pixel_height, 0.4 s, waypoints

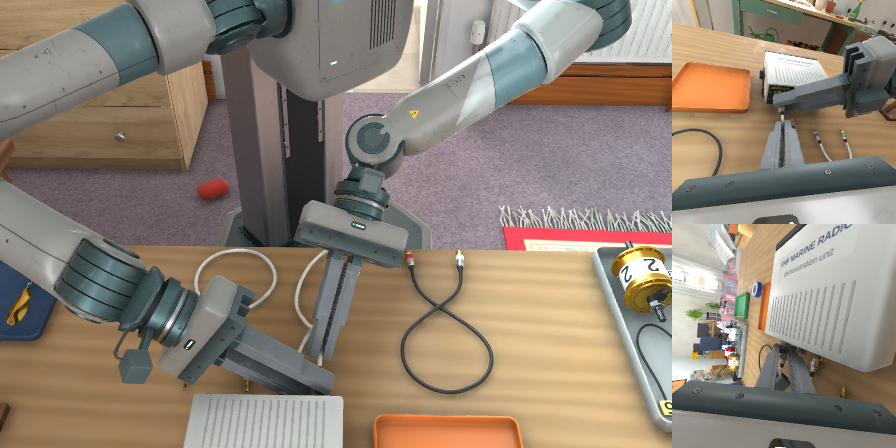R -22 623 391, 83 54 -14, -54 84 1, 17. L -18 627 445, -26 57 -78, -94 -34 7, 4. Camera 677, 0 69 73, 100 0 0

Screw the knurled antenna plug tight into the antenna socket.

R317385055500499510510 L320348050500500500496
